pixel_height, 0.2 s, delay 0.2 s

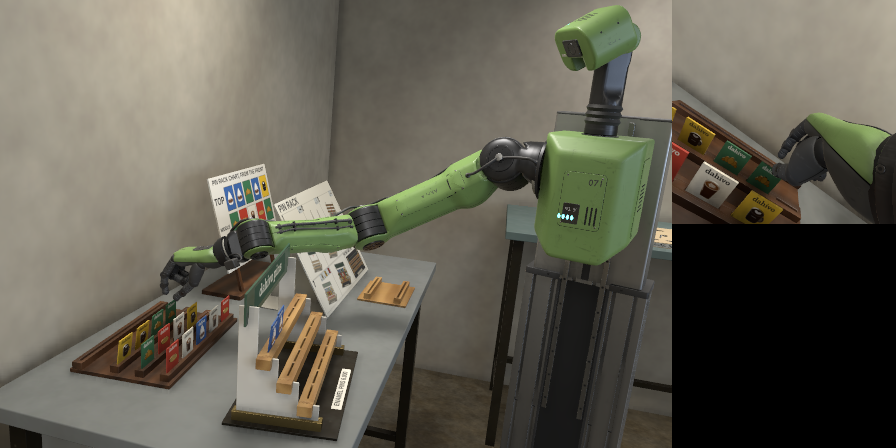R -317 463 1200, -37 92 10, -90 -39 20, 0, tips 20 41 124, 21 67 125, 5 34 76, -9 33 67. Base. Camera 552, 2 23 97, 100 -7 0

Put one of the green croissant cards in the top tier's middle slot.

R174293086500499501500t501500501i500500500m500500501r499499500 B500500500
